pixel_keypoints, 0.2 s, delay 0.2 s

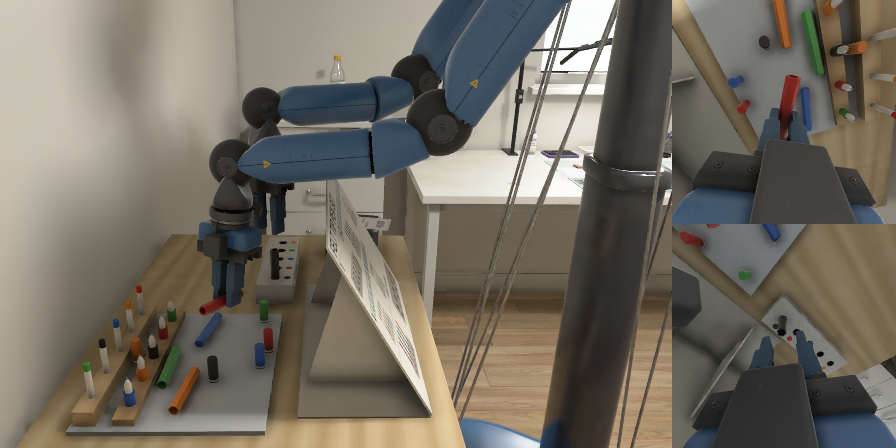R -129 2 1097, 1 94 33, -82 -18 54, 34. L -181 120 940, -10 96 26, -88 -21 44, 16. Base. Camera 1345, 1 -94 -35

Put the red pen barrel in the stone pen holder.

R407362499420458477409453493 L403458531376553511381559513 B500500500
